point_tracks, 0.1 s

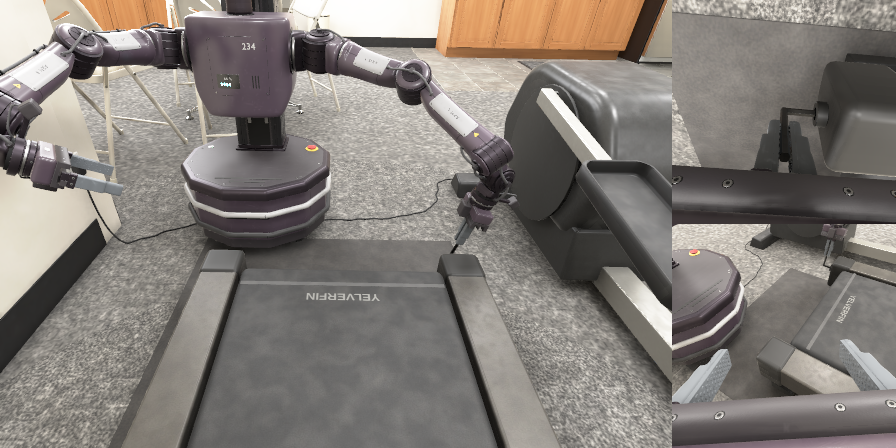R -438 -88 760, 72 19 66, 56 40 -73, 110. L 349 41 1101, -26 78 56, -2 58 -81, 8. Camera 844, 1 -83 -56
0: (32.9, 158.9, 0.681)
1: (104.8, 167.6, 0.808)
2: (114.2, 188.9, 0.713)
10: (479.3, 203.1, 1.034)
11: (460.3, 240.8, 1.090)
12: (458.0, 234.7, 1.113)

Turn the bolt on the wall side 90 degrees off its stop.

0: (32.7, 158.8, 0.681)
1: (104.5, 167.5, 0.808)
2: (114.0, 188.8, 0.714)
10: (479.2, 202.9, 1.033)
11: (459.9, 239.7, 1.093)
12: (458.2, 235.4, 1.109)
